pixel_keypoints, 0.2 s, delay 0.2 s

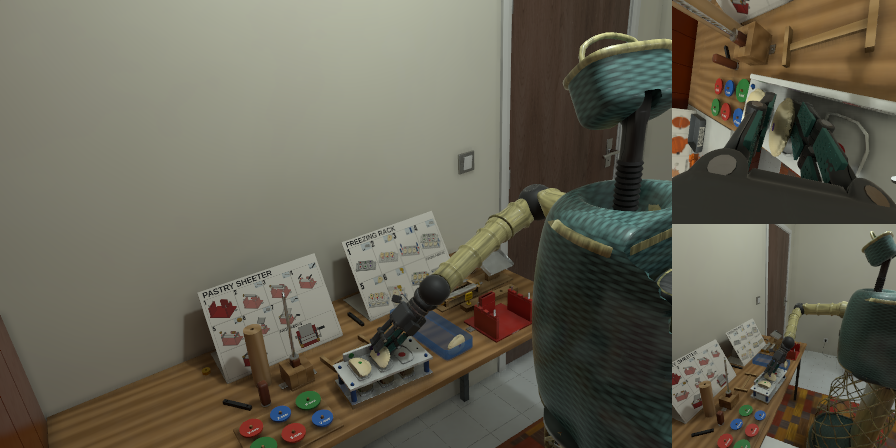R 137 359 1517, -62 74 26, 74 44 50, 32. Base. Camera 1046, -11 -92 -39

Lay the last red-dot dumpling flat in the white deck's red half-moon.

R575634503 B500500500
